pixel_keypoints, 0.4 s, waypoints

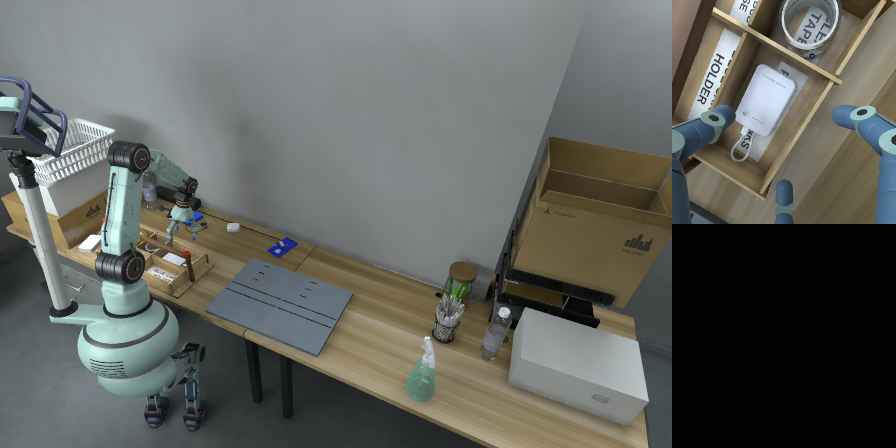R -688 48 1890, -25 86 45, 43 -32 85, 96, tips 0 -56 147, 48 28 147, -48 28 147. Base. Camera 1329, 4 -80 -60

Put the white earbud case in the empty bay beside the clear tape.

R349473502t500500500i500500500m500500500
